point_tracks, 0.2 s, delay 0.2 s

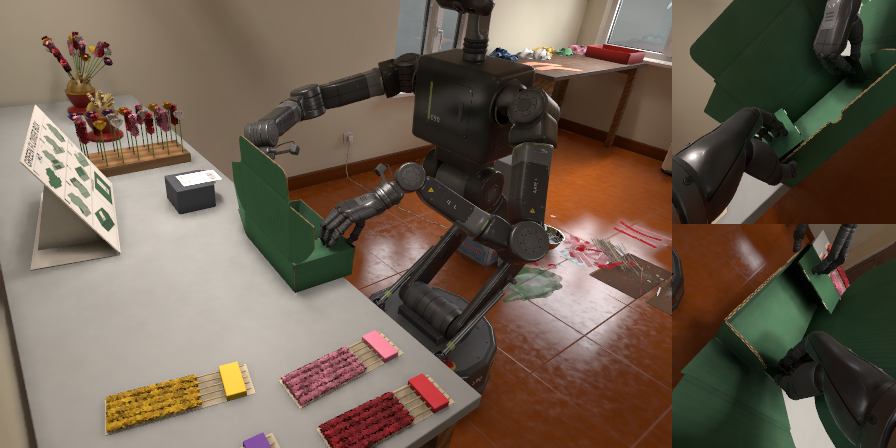R -195 -13 1274, -35 80 49, 51 60 -62, 0, tips 15 39 123, 21 51 125, 3 50 125, -12 49 121, -27 49 109. L 8 38 1148, -35 86 37, 87 15 47, 49, tips 16 -20 124, 21 -80 126, 4 -88 125, -13 -86 122, -28 -88 109. Base. Camera 1439, 6 -87 -50
0: (274.9, 180.3, 1.215)
1: (260.6, 216.0, 1.280)
2: (263.7, 220.4, 1.268)
3: (0.015, 0.039, 0.123)
4: (0.021, 0.051, 0.125)
5: (0.003, 0.050, 0.125)
6: (-0.012, 0.049, 0.121)
7: (-0.027, 0.049, 0.109)
10: (356.2, 194.7, 1.104)
11: (350.3, 240.7, 1.164)
12: (325.6, 236.9, 1.132)
13: (0.016, -0.020, 0.124)
14: (0.021, -0.080, 0.126)
15: (0.004, -0.088, 0.125)
16: (-0.013, -0.086, 0.122)
17: (-0.028, -0.088, 0.109)
base: (0.000, 0.000, 0.000)

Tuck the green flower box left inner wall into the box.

0: (274.1, 182.8, 1.218)
1: (260.2, 218.1, 1.284)
2: (263.4, 222.6, 1.272)
3: (0.016, 0.076, 0.102)
4: (0.018, 0.022, 0.108)
5: (0.004, 0.044, 0.122)
6: (-0.012, 0.048, 0.120)
7: (-0.028, 0.049, 0.109)
10: (354.8, 198.4, 1.094)
11: (354.9, 244.7, 1.159)
12: (322.7, 238.2, 1.138)
13: (0.015, -0.006, 0.124)
14: (0.021, -0.084, 0.125)
15: (0.004, -0.082, 0.125)
16: (-0.013, -0.084, 0.122)
17: (-0.028, -0.087, 0.109)
